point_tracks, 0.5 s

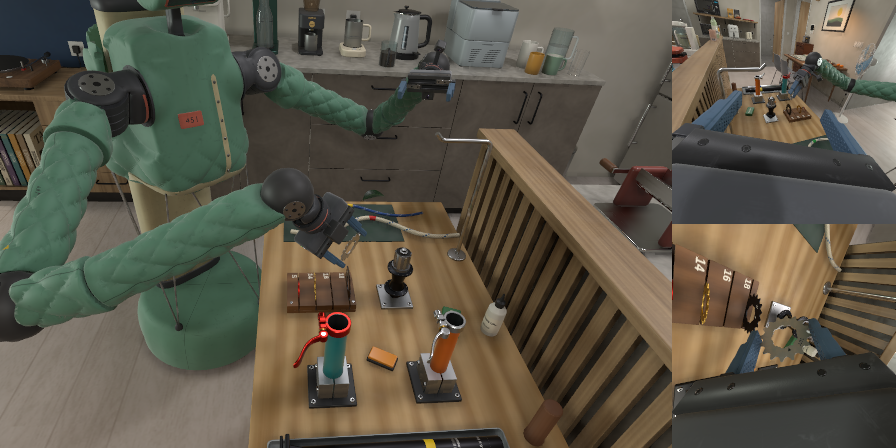R 28 46 853, 52 46 72, 57 -82 11, 67. L 224 -327 1069, -29 61 -74, -95 -13 27, 110. Camera 1468, 7 -80 -59
0: (315.9, 218.0, 0.766)
1: (336.4, 263.3, 0.848)
2: (360.6, 228.1, 0.858)
10: (429.3, 77.3, 1.157)
11: (397.8, 92.6, 1.086)
12: (449.6, 95.1, 1.051)

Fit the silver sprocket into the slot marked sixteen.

0: (311.6, 215.3, 0.772)
1: (333.1, 264.0, 0.842)
2: (345.7, 234.7, 0.871)
10: (429.3, 77.3, 1.157)
11: (397.8, 92.7, 1.086)
12: (449.6, 95.1, 1.051)
